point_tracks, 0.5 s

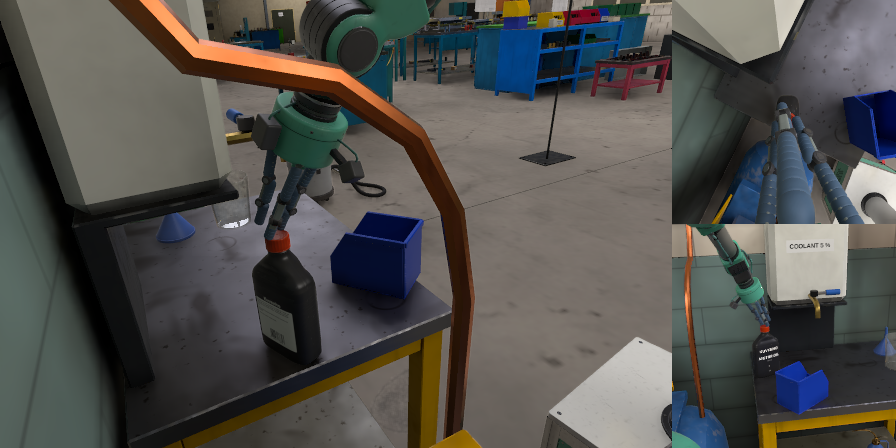R -101 -1 668, -36 75 56, -7 -62 78, 24. Camera 1277, -6 -90 -43
0: (294.1, 158.4, 0.601)
1: (269.6, 231.0, 0.651)
2: (270.8, 213.7, 0.686)

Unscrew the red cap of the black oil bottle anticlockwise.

0: (300.1, 159.3, 0.631)
1: (279.0, 236.1, 0.656)
2: (265.1, 221.5, 0.684)
